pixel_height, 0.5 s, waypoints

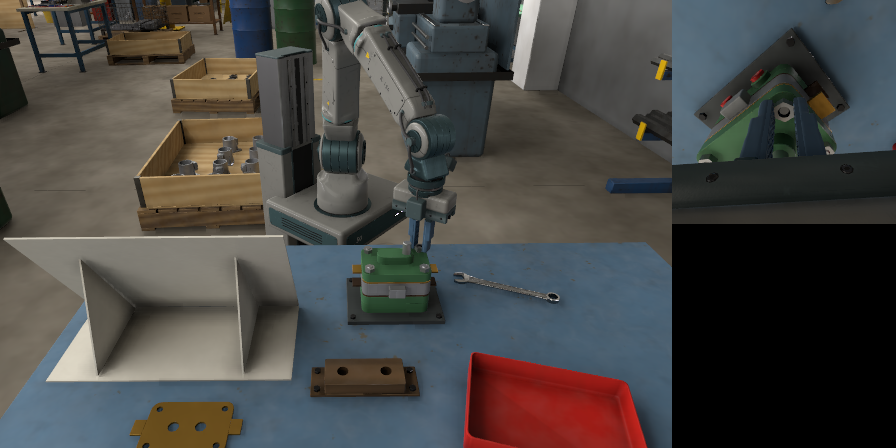R 163 512 791, 0 100 0, 83 0 -56, 16. Base. Camera 635, -1 51 86, 100 1 0

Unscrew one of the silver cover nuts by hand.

R418242123501500501515 B500500500
